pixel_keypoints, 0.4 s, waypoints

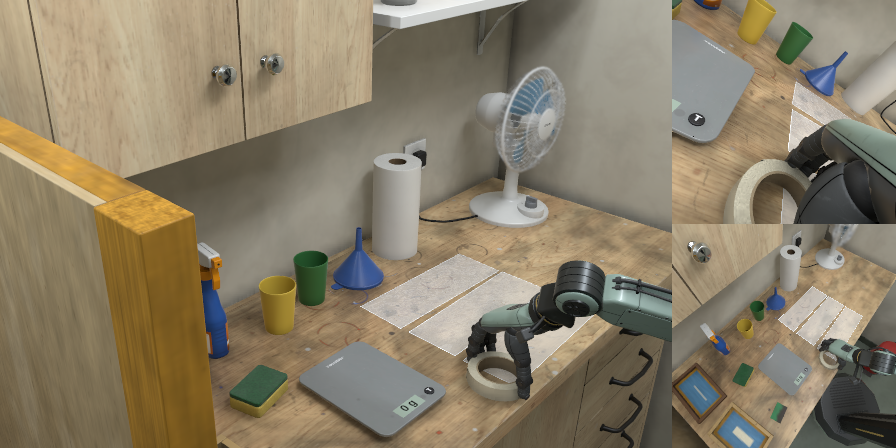R 294 265 1307, 1 90 44, -54 -37 76, 104, tips 20 -3 149, 28 119 150, 5 120 150, -16 115 145. Camera 842, 0 -90 -44

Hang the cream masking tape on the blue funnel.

R655583506670692511629648501t500522502i499484502m500490501r500499500
